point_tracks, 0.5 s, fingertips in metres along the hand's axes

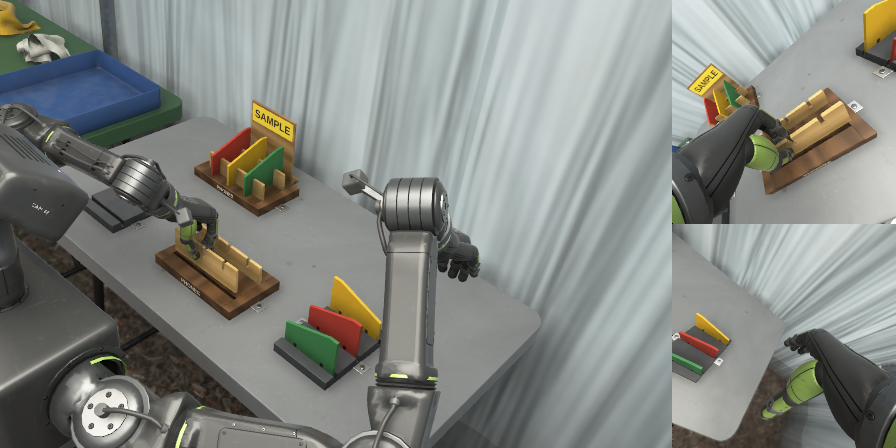R 125 86 1002, -11 80 60, 65 -40 65, 96, tips 15 -12 123, 21 106 124, 4 106 125, -13 107 122, -28 104 102. L -259 52 1355, -6 80 60, -69 40 -60, 2, tips 15 -37 124, 23 -54 126, 6 -54 125, -10 -43 56, -22 -41 51. Base. Camera 945, 11 -80 -60
0: (440.2, 216.1, 0.931)
1: (399.3, 303.7, 0.964)
2: (445.7, 266.2, 1.040)
3 thumb: (0.015, -0.012, 0.123)
4 index: (0.021, 0.106, 0.124)
5 middle: (0.004, 0.106, 0.125)
6 ring: (-0.013, 0.107, 0.122)
7 little: (-0.028, 0.104, 0.102)
10: (195.5, 198.5, 1.283)
11: (194.7, 252.4, 1.348)
12: (203.8, 247.7, 1.361)
13 thumb: (0.015, -0.037, 0.124)
14 index: (0.023, -0.054, 0.126)
15 middle: (0.006, -0.054, 0.125)
16 ring: (-0.010, -0.043, 0.056)
17 little: (-0.022, -0.041, 0.051)
base: (0.000, 0.000, 0.000)

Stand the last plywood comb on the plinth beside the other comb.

0: (440.3, 216.2, 0.931)
1: (399.4, 303.8, 0.964)
2: (445.9, 266.4, 1.040)
10: (193.2, 200.9, 1.282)
11: (193.9, 253.9, 1.350)
12: (202.3, 249.2, 1.362)
13 thumb: (0.016, -0.049, 0.120)
14 index: (0.022, -0.047, 0.123)
15 middle: (0.006, -0.049, 0.123)
16 ring: (-0.010, -0.043, 0.055)
17 little: (-0.021, -0.041, 0.051)
